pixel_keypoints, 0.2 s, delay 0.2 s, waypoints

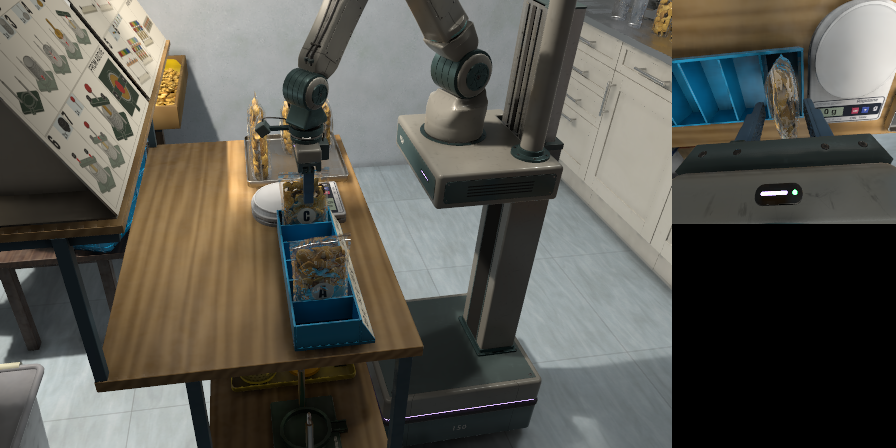R -62 -71 1241, -2 84 55, -16 -55 82, 50. Base. Camera 747, 1 -84 -55

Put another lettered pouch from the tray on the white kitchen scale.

R469361492472450495468429491 B500500500
